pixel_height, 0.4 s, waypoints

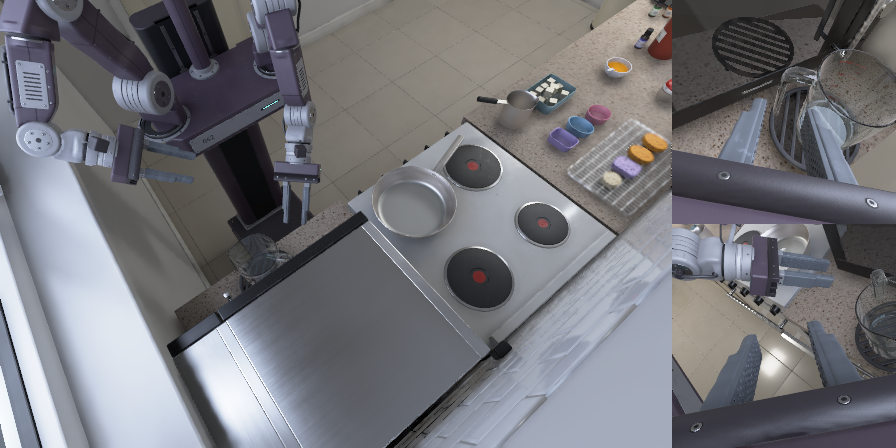R -373 639 503, 79 59 15, -2 28 -96, 45. L -151 807 456, -10 61 -78, -99 -3 10, 35. Camera 998, -5 88 48, 100 6 0

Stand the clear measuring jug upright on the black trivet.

R187166360 L295217191
